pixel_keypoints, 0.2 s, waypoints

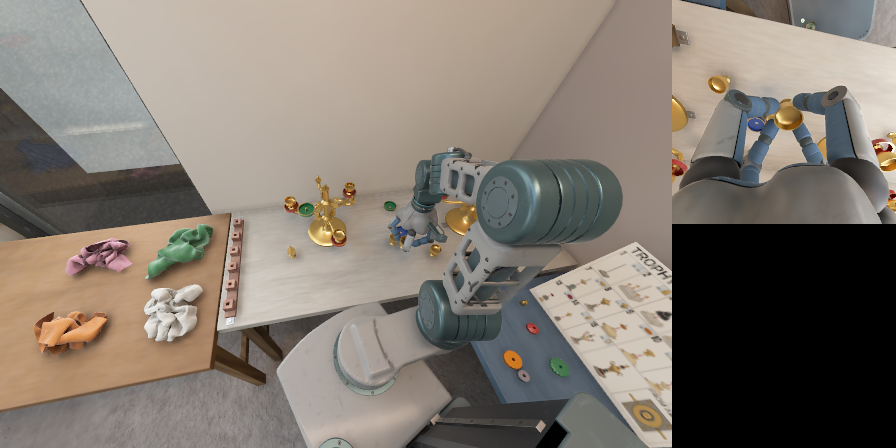R 229 52 746, 1 63 77, -91 -32 27, 32, tips 0 -21 156, 29 0 157, 0 30 157, -22 0 156. Base. Head -33 51. Camera 1549, 0 -63 -77

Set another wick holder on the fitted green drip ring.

R561469485559512489548507484t500510496i483500493m500481492r515500493 B500500500 E500500
